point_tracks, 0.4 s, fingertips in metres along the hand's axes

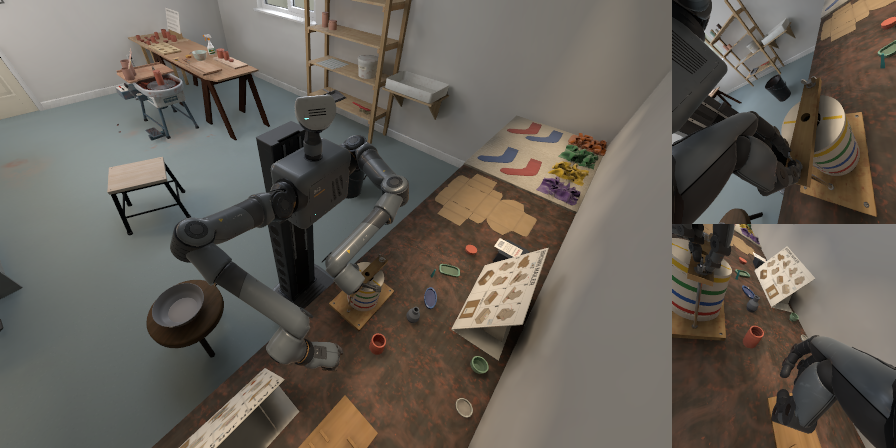R -33 421 865, -3 68 73, 100 -4 7, 7, tips 17 30 108, 25 63 109, 6 44 75, -13 40 66. L 56 226 1040, -5 69 72, -7 72 -69, 7, tips 22 -30 124, 25 -62 124, 6 -44 65, -13 -42 58. Base. Camera 1859, 4 -69 -72
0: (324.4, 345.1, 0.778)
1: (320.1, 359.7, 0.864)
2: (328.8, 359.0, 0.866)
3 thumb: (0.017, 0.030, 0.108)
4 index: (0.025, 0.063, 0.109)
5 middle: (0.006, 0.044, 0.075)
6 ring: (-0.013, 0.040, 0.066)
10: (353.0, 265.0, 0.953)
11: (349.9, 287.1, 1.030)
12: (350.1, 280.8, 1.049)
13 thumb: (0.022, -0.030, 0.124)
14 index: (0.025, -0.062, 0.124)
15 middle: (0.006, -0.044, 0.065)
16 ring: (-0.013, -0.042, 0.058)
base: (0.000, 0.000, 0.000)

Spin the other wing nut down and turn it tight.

0: (324.4, 345.1, 0.778)
1: (320.0, 359.7, 0.864)
2: (328.9, 359.0, 0.866)
4 index: (0.026, 0.063, 0.109)
10: (353.1, 264.8, 0.955)
11: (349.3, 286.0, 1.034)
12: (350.9, 281.7, 1.048)
13 thumb: (0.018, -0.042, 0.120)
14 index: (0.024, -0.051, 0.121)
15 middle: (0.006, -0.045, 0.064)
16 ring: (-0.013, -0.043, 0.057)
